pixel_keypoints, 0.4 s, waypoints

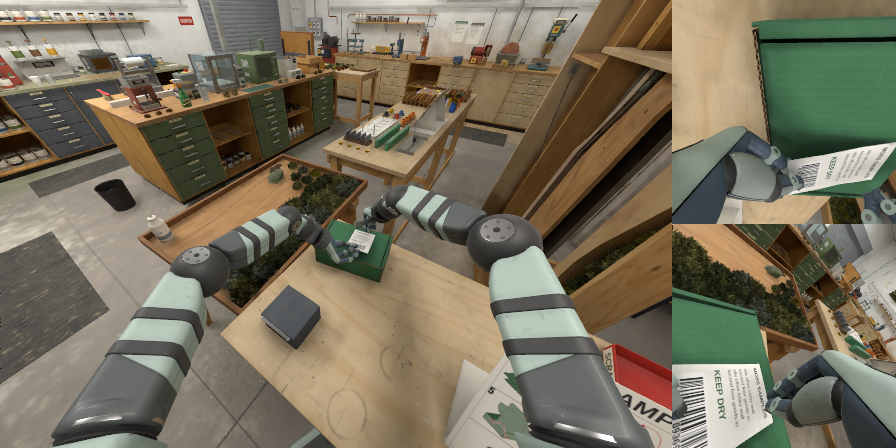R 113 18 776, 1 73 68, -21 -66 72, 0, tips 12 34 105, 18 42 105, 4 41 105, -10 42 102. L 59 81 730, 92 -9 38, 3 -96 -29, 0, tips 13 -33 105, 18 -41 105, 4 -47 105, -10 -39 102. Base. Head 0 43. Camera 663, 0 -73 -68

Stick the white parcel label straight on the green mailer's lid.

R528472529526516521524507530t501504498i500497499m500499499r500501500 L482543500t501495499i499503499m500501500r500499500 B500500500
